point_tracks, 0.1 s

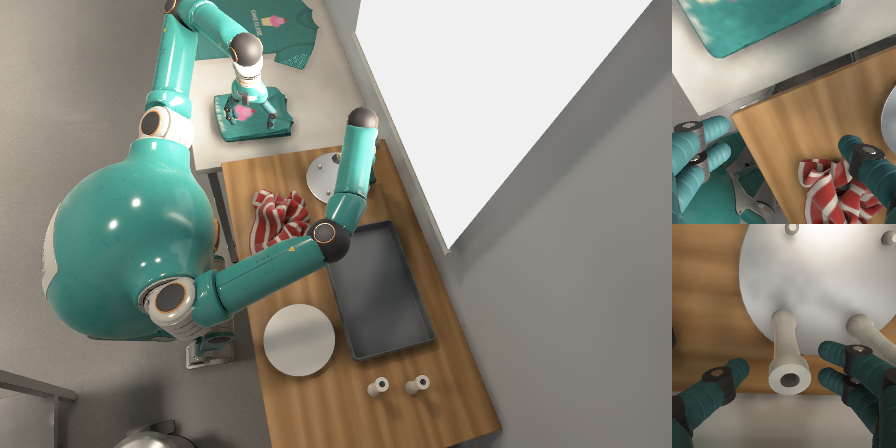R 77 -149 1183, 7 36 93, -40 -84 36, 52, tips 0 -36 146, 12 34 147, -12 34 147. L -230 -282 1144, -12 47 87, 98 21 2, 83, tips 0 51 146, 12 -49 147, -12 -50 147. Base. Camera 1059, 11 -47 -87
0: (361.8, 148.0, 1.072)
1: (367.6, 180.6, 1.170)
2: (356.7, 160.2, 1.196)
3: (0.000, -0.036, 0.146)
4: (0.012, 0.034, 0.147)
5: (-0.012, 0.034, 0.147)
10: (248.3, 87.1, 1.039)
11: (269.5, 124.2, 1.145)
12: (232.5, 116.0, 1.143)
13: (0.000, 0.051, 0.146)
14: (0.012, -0.049, 0.147)
15: (-0.012, -0.050, 0.147)
base: (0.000, 0.000, 0.000)

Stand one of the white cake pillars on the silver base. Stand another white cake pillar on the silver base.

0: (364.6, 138.0, 1.030)
1: (370.6, 173.3, 1.128)
2: (358.8, 151.3, 1.155)
3: (0.000, -0.038, 0.146)
4: (0.012, 0.036, 0.147)
5: (-0.012, 0.036, 0.147)
10: (248.3, 87.0, 1.039)
11: (269.5, 124.2, 1.145)
12: (232.4, 116.0, 1.143)
15: (-0.012, -0.049, 0.147)
